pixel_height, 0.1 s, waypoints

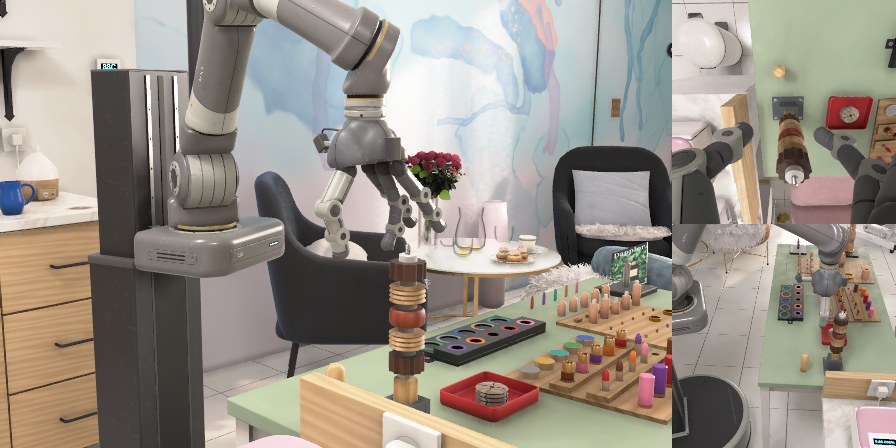R 43 217 1124, 1 100 0, 76 0 65, 70, tips 0 -48 176, 30 124 157, 0 45 178, -30 124 157. Base. Camera 501, 0 17 99, 100 0 0

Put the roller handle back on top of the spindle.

R345260249500487500501t500500500i500500501m500501500r500500500 B500500500
